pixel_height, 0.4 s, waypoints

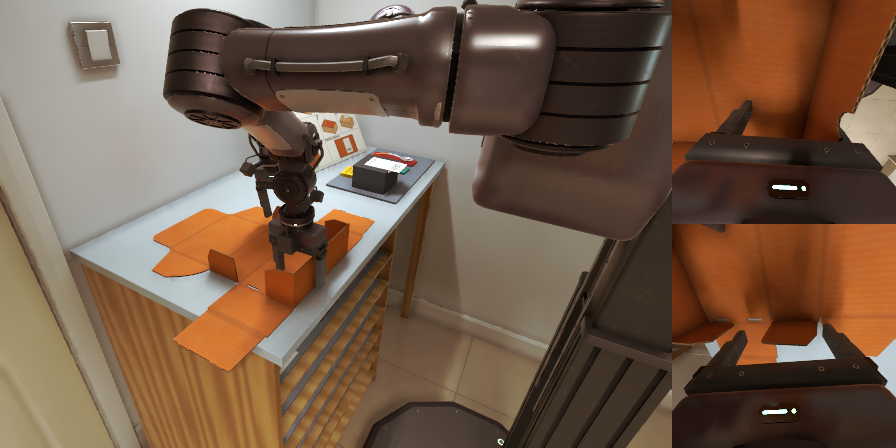R -104 459 815, 18 98 -10, -86 20 47, 110. L -56 496 628, 3 100 -2, 87 -4 -49, 90. Base. Camera 513, 2 51 86, 100 -4 0

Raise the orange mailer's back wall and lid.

R295207078501500501500 L299276009498500497501 B500500500
